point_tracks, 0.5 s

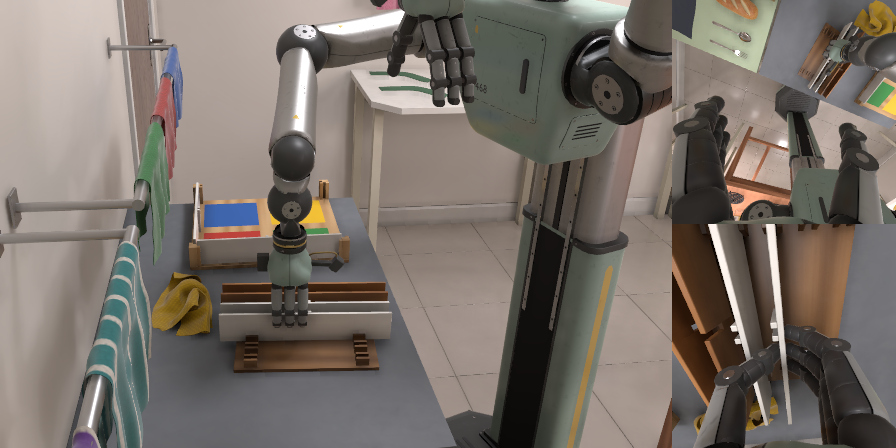R -86 172 1323, -3 90 43, 6 43 -90, 0, tips 0 -10 144, 23 7 146, 0 7 146, -23 7 146. L 118 -199 978, -3 90 44, -45 -40 79, 126, tips 0 76 145, 23 -74 147, 0 -74 147, -23 -74 147. Base. Camera 800, 3 -90 -44
0: (288.8, 258.9, 1.271)
1: (288.7, 313.1, 1.332)
2: (288.7, 319.0, 1.314)
3: (0.000, -0.010, 0.144)
4: (0.023, 0.007, 0.146)
5: (0.000, 0.007, 0.146)
6: (-0.023, 0.007, 0.146)
10: (428.8, -14.1, 0.925)
11: (393.8, 65.2, 1.036)
12: (452.7, 91.3, 0.919)
13: (0.000, 0.076, 0.145)
14: (0.023, -0.074, 0.147)
15: (0.000, -0.074, 0.147)
16: (-0.023, -0.074, 0.147)
base: (0.000, 0.000, 0.000)

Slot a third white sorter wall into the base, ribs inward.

0: (288.6, 254.0, 1.267)
1: (288.5, 308.5, 1.328)
2: (288.5, 314.5, 1.310)
3: (0.000, 0.018, 0.126)
4: (0.023, -0.010, 0.138)
5: (0.000, -0.011, 0.137)
6: (-0.023, -0.010, 0.138)
10: (428.9, -14.2, 0.925)
11: (393.8, 65.2, 1.036)
12: (452.7, 91.1, 0.919)
